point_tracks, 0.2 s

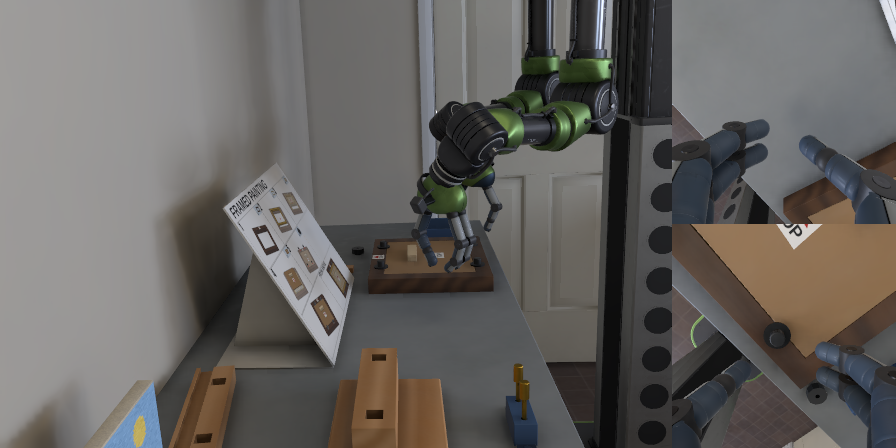R 317 -5 1548, 1 96 28, -77 -17 61, 55, tips 0 -37 146, 12 35 147, -12 35 147. L 185 62 1164, 6 97 25, -71 -14 69, 25, tips 0 22 145, 12 -21 146, -12 -21 146. Base. Camera 476, -6 -97 -24
0: (474.6, 169.9, 1.514)
1: (486.7, 223.7, 1.525)
2: (457.7, 218.1, 1.571)
3: (0.000, -0.037, 0.146)
4: (0.012, 0.035, 0.147)
5: (-0.012, 0.035, 0.147)
10: (440.2, 191.3, 1.133)
11: (430.9, 256.6, 1.179)
12: (452.4, 261.2, 1.148)
13: (0.000, 0.022, 0.145)
14: (0.012, -0.021, 0.146)
15: (-0.012, -0.021, 0.146)
base: (0.000, 0.000, 0.000)

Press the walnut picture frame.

0: (478.0, 154.3, 1.553)
1: (489.2, 207.7, 1.555)
2: (463.4, 201.4, 1.617)
3: (0.000, -0.039, 0.146)
4: (0.012, 0.037, 0.147)
5: (-0.012, 0.038, 0.146)
10: (440.3, 191.2, 1.134)
11: (430.9, 256.5, 1.179)
12: (452.4, 261.1, 1.148)
13: (0.000, 0.021, 0.145)
14: (0.012, -0.021, 0.147)
15: (-0.012, -0.021, 0.147)
